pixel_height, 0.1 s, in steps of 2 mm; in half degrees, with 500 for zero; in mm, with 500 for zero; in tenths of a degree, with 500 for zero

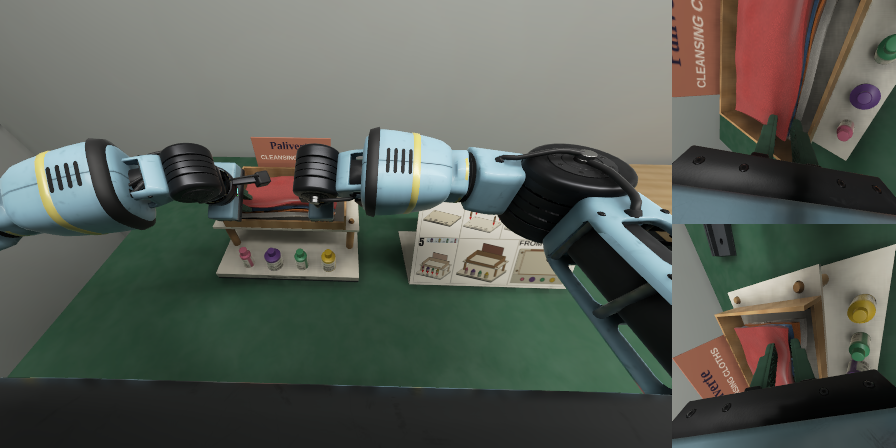R -27 375 407, 1 82 57, -2 57 -82, 20. L -220 373 408, 0 82 58, -2 58 -82, 20. Base. Camera 1371, 0 74 67, 100 0 0

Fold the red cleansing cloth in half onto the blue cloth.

R324203503501500500500 L244202504500500500500 B500500500
